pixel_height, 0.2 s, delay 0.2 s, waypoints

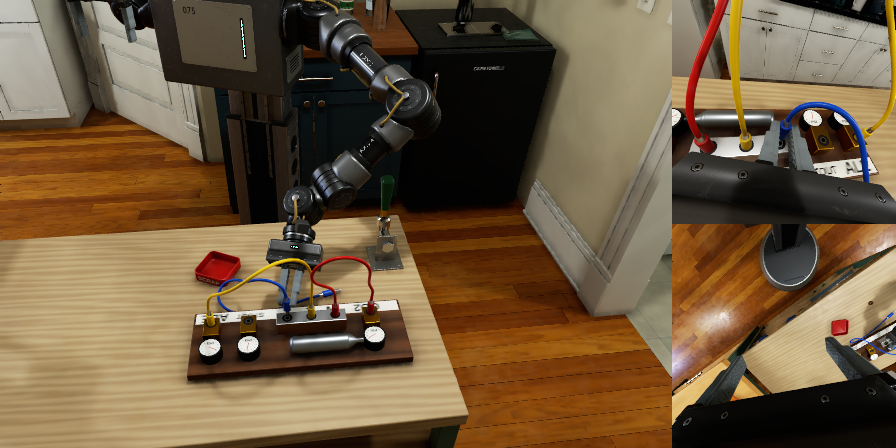R -494 385 1142, 0 100 0, 96 0 -27, 110. L -87 776 723, -13 51 -85, -99 0 15, 13. Camera 879, 1 62 78, 100 -1 0

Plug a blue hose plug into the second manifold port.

R106032494 L286300102500500500487
